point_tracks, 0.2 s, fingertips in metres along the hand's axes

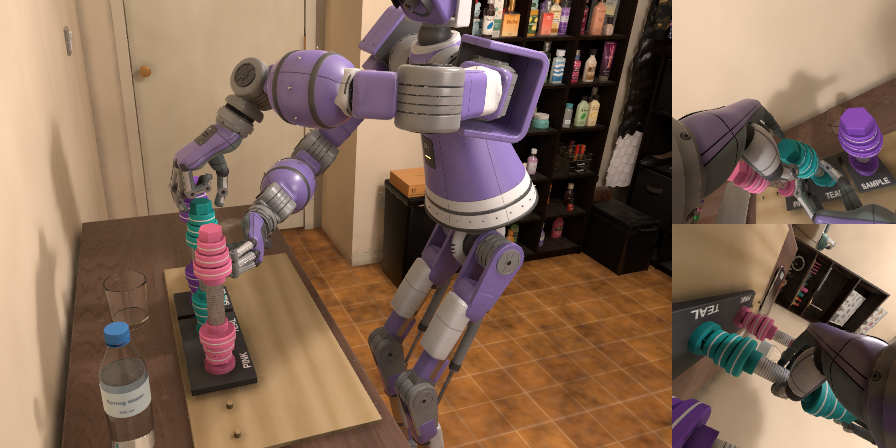R -228 78 1049, -82 35 -45, 56 36 -75, 26, tips 15 25 125, 21 65 126, 4 66 125, -12 67 121. L -230 -37 992, -2 90 43, 88 -18 44, 29, tips 15 -16 124, 15 -78 125, 7 -44 74, -10 -40 66. Base. Camera 677, 3 -91 -42
0: (267.0, 241.9, 1.103)
1: (203.9, 261.0, 1.066)
2: (213.9, 271.6, 1.032)
3 thumb: (0.015, 0.025, 0.125)
4 index: (0.021, 0.065, 0.126)
5 middle: (0.004, 0.066, 0.125)
6 ring: (-0.012, 0.067, 0.121)
10: (194.6, 133.3, 0.941)
11: (214.3, 199.1, 1.003)
12: (185.9, 203.9, 0.982)
13 thumb: (0.015, -0.016, 0.124)
14 index: (0.015, -0.078, 0.125)
15 middle: (0.007, -0.044, 0.074)
16 ring: (-0.010, -0.040, 0.066)
base: (0.000, 0.000, 0.000)

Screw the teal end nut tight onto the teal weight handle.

0: (266.8, 241.7, 1.103)
1: (204.0, 261.2, 1.065)
2: (213.3, 270.9, 1.034)
3 thumb: (0.016, 0.027, 0.124)
4 index: (0.021, 0.063, 0.125)
10: (193.9, 133.3, 0.941)
11: (210.2, 197.2, 1.010)
12: (188.8, 206.2, 0.973)
13 thumb: (0.015, -0.017, 0.124)
14 index: (0.015, -0.077, 0.125)
16 ring: (-0.010, -0.040, 0.065)
